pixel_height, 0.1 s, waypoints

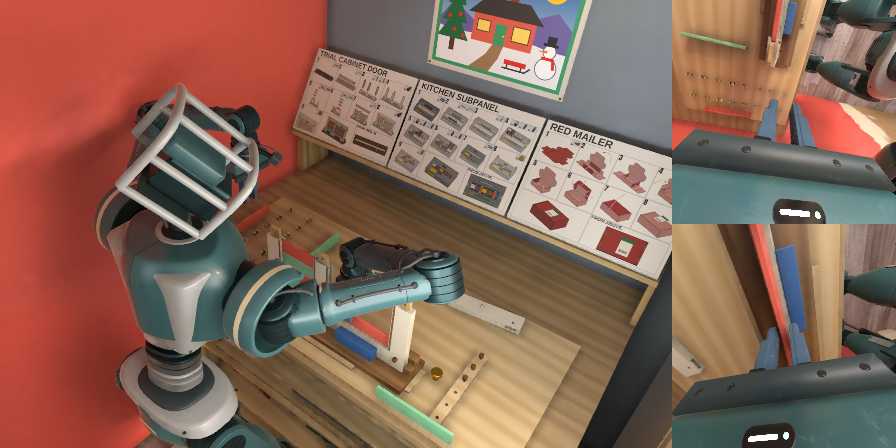R 68 1037 979, 0 100 0, -62 0 -78, 18. L -200 789 1147, 0 100 0, -63 0 -78, 18. Base. Camera 1154, 2 61 80, 100 -3 0

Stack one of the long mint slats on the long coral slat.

R352294185499500500500 L248195365500500500500 B500500500
